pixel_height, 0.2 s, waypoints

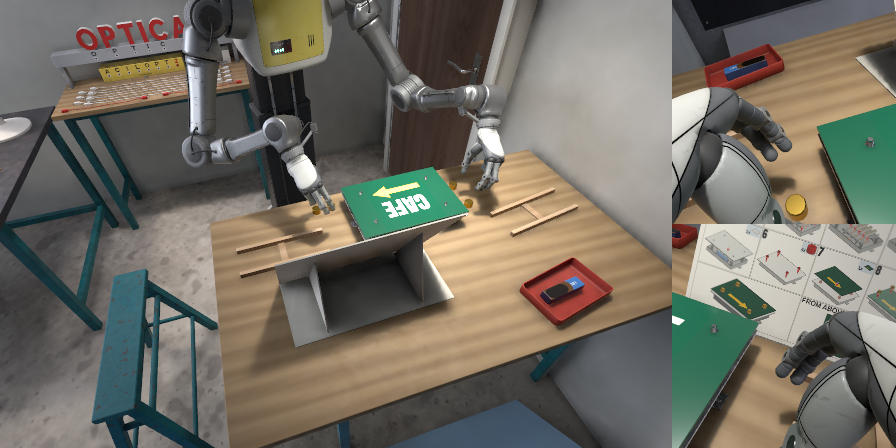R -61 716 805, 34 93 10, 28 0 -96, 73, tips 11 3 134, 25 91 136, 7 94 135, -11 43 71. L 385 716 881, -34 93 -12, -39 -2 92, 68, tips 12 -9 134, 25 -93 136, 7 -93 135, -11 -44 71. Base. Camera 819, -3 71 70, 100 4 0

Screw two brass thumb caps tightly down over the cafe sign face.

R318193103496497514482t502510500i500489500m500489500r500500500 L473177103505497487482t502489500i500509500m500511500r500500500 B500500500
